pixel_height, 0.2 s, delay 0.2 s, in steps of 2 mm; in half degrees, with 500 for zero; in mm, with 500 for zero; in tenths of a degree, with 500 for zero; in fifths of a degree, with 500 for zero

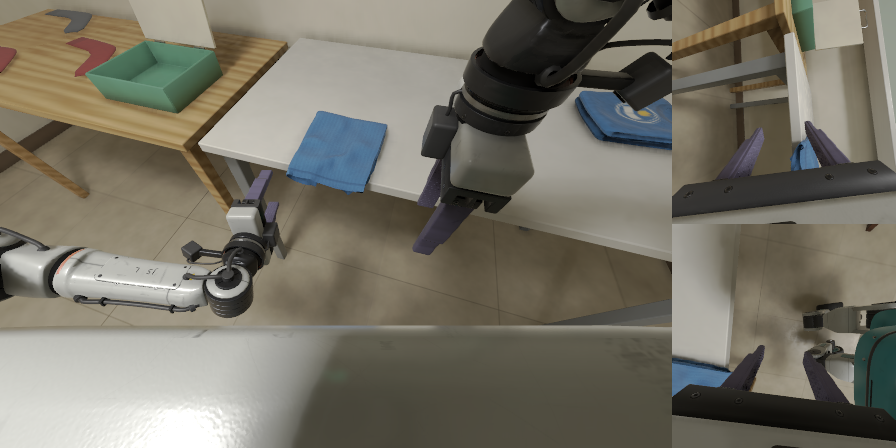R 130 275 176, 0 100 0, -27 0 -96, 71. L -154 406 344, 1 26 96, 1 -96 26, 76. Base. Head 0 58. Camera 1167, 0 85 53, 100 0 0

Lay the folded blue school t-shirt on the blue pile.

R425221446 L273192386519504500500 B500500500
